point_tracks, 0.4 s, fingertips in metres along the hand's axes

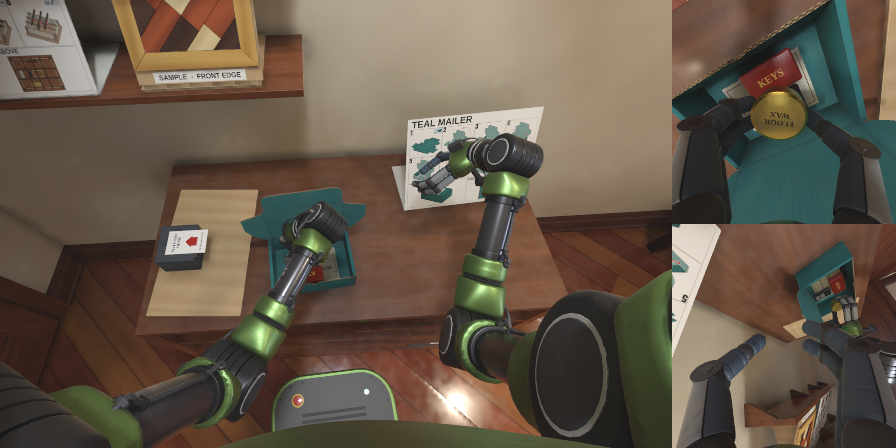R 216 -114 817, -61 28 74, -35 75 -57, 40, tips 0 -29 146, 12 28 147, -12 28 147. L -93 84 922, -2 50 87, -92 -35 18, 49, tips 0 30 144, 12 -37 146, -12 -36 146. Base. Camera 956, 0 -49 -87
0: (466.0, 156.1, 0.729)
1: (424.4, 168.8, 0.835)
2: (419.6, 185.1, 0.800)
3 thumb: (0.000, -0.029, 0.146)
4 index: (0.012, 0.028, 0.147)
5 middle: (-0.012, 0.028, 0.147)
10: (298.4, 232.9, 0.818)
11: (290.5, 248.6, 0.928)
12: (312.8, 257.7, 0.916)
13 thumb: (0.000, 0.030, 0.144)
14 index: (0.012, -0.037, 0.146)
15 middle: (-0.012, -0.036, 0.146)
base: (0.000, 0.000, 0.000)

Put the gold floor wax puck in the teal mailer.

0: (466.2, 156.1, 0.729)
1: (424.5, 168.9, 0.835)
2: (419.7, 185.0, 0.801)
4 index: (0.012, 0.029, 0.147)
10: (323.1, 226.1, 0.849)
11: (316.6, 241.5, 0.961)
12: (331.9, 251.2, 0.946)
13 thumb: (0.000, 0.011, 0.139)
14 index: (0.012, -0.017, 0.142)
15 middle: (-0.012, -0.018, 0.143)
